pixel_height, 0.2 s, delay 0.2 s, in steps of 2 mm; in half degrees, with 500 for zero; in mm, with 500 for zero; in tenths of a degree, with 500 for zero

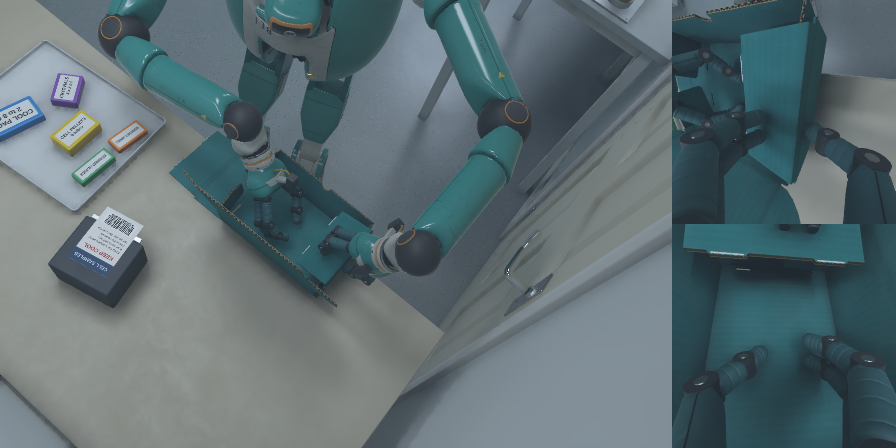R 88 1090 507, 44 75 -49, -61 -15 -78, 35, tips 0 -25 145, 12 26 146, -12 27 147. L 181 1037 423, -38 88 29, 69 48 -54, 39, tips 0 29 144, 12 -26 145, -12 -26 146. Base. Camera 1963, 15 89 42, 99 -17 0

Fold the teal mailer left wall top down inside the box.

R287227431500500502511t500489503i500500500m500499500 L334254463500500500487t500494500i500506500m500506500 B500500500
